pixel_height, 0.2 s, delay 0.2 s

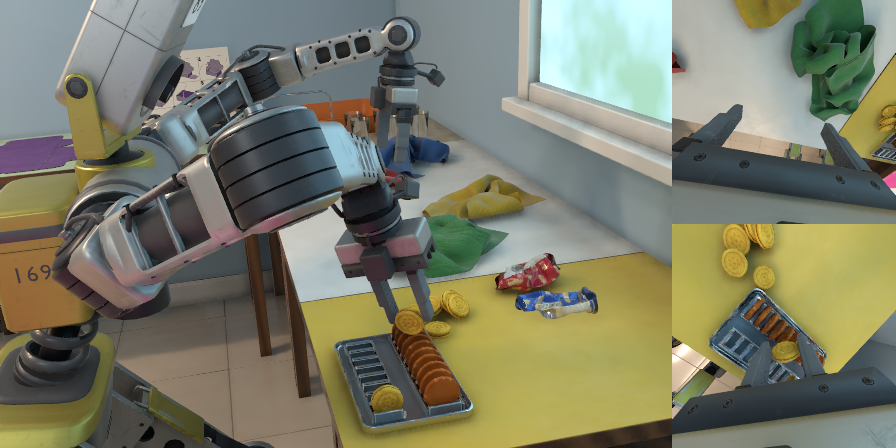R 64 425 803, 28 96 6, 89 -24 -38, 36. L 80 333 1282, -14 99 -3, 21 0 -98, 110. Base. Camera 514, -3 35 94, 100 7 0

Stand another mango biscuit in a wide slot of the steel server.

R388335078487447524497 L390148181 B500500500
